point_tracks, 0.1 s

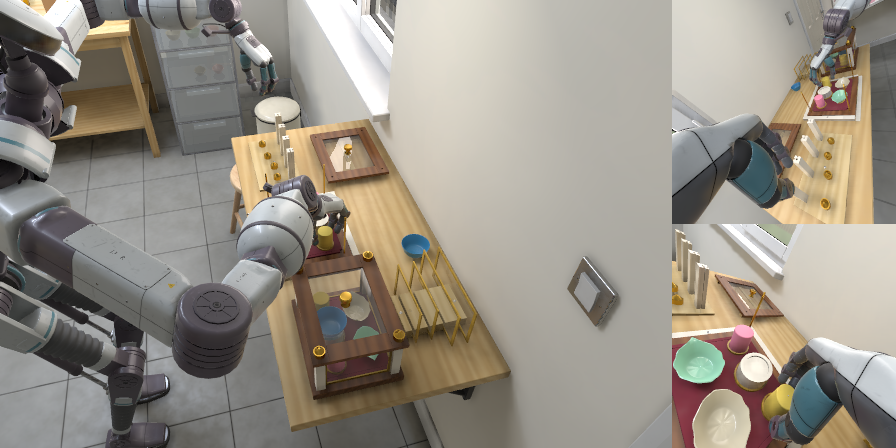R -30 23 1403, -1 71 71, 70 -50 51, 54, tips 21 21 153, 34 95 155, 9 95 154. L -245 -437 1645, -1 72 69, -86 -35 36, 17, tips 21 -39 154, 34 -76 155, 9 -76 155. Base. Camera 1067, 1 -72 -70
0: (323.7, 199.1, 1.318)
1: (314.2, 238.5, 1.385)
2: (333.5, 224.8, 1.422)
3: (0.021, 0.021, 0.153)
4: (0.034, 0.095, 0.155)
5: (0.009, 0.095, 0.154)
10: (254.7, 50.5, 1.562)
11: (253.7, 84.8, 1.651)
12: (263.1, 87.8, 1.638)
13: (0.021, -0.039, 0.154)
14: (0.034, -0.076, 0.155)
15: (0.009, -0.076, 0.155)
base: (0.000, 0.000, 0.000)

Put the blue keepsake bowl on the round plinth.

0: (324.2, 188.4, 1.293)
1: (313.3, 230.1, 1.357)
2: (335.5, 214.3, 1.400)
3: (0.021, 0.014, 0.153)
4: (0.034, 0.102, 0.155)
5: (0.009, 0.102, 0.154)
10: (254.7, 50.5, 1.562)
11: (253.7, 84.8, 1.651)
12: (263.2, 87.8, 1.638)
14: (0.034, -0.075, 0.155)
15: (0.009, -0.077, 0.155)
